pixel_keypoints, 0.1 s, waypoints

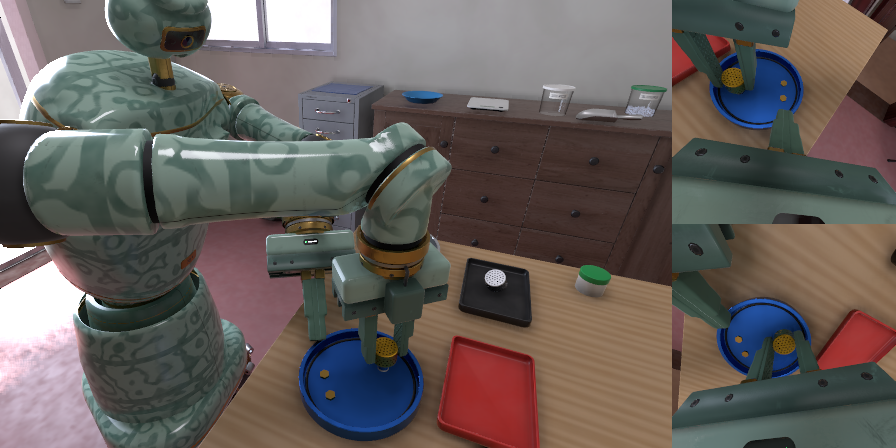R 56 140 438, 1 87 49, 96 -14 24, 29. L -23 131 468, 10 94 -32, -99 6 -12, 0. Camera 373, 1 -87 -49

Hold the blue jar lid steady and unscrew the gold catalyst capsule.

R557553498543696482556666518 L475526504472667510492664511
